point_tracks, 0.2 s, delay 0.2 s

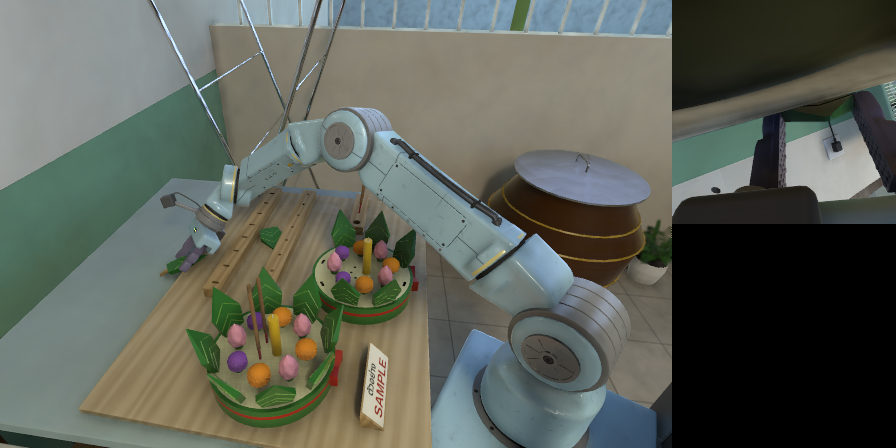R -336 68 833, -62 78 2, 46 39 -80, 44. Base. Camera 547, 1 -83 -56
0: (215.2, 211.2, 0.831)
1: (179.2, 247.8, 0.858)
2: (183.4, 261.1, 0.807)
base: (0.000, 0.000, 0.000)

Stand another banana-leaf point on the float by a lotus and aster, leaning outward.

0: (214.1, 202.8, 0.817)
1: (178.0, 240.6, 0.843)
2: (182.3, 252.8, 0.799)
base: (0.000, 0.000, -0.001)
